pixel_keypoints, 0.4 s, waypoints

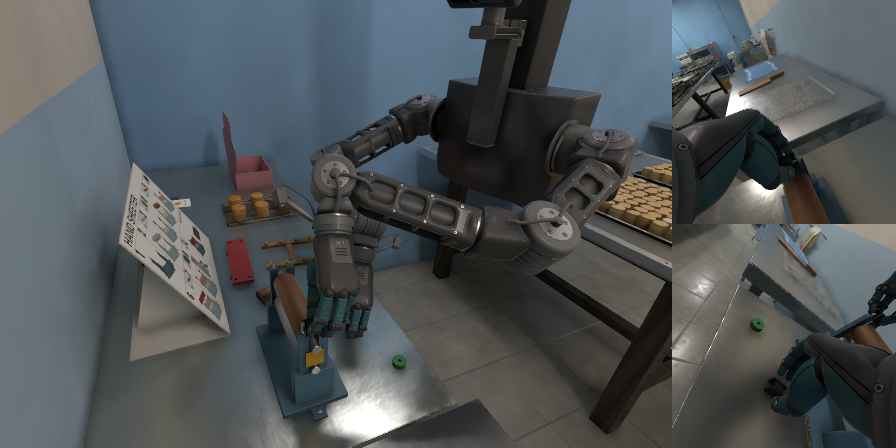R 36 214 783, -20 86 47, -1 47 -88, 32, tips 15 23 124, 23 70 125, 6 71 125, -10 40 66. L -33 151 568, -27 89 37, -37 -45 81, 14, tips 15 -32 123, 24 -61 125, 6 -61 125, -10 -43 55. Base. Camera 588, 3 -88 -48

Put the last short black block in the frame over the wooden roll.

R529586505516646487516657522t501512499i500492500m500491500r500500500 L499556510476646500480660520t502478491i498510496m500511495r500500500
